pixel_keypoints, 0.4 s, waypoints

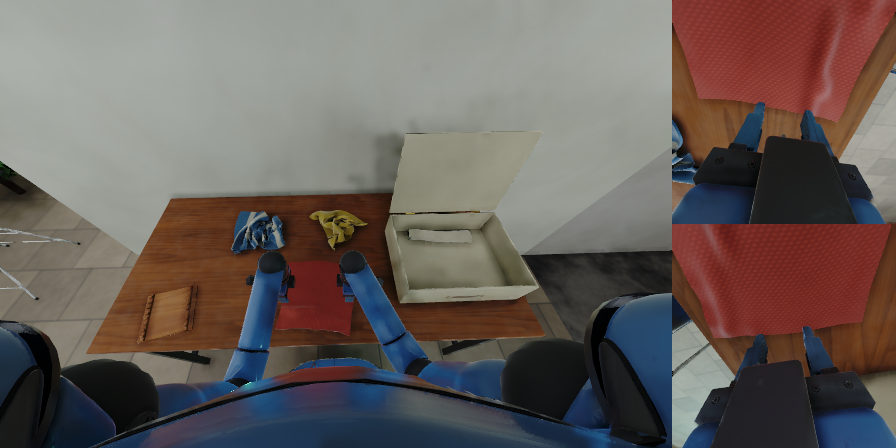R 49 246 822, 0 60 80, 4 -80 60, 52. L -183 247 820, 0 60 80, -5 80 -60, 53. Base. Camera 873, 0 -60 -80

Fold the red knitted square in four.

R514583523 L445580527 B500500500
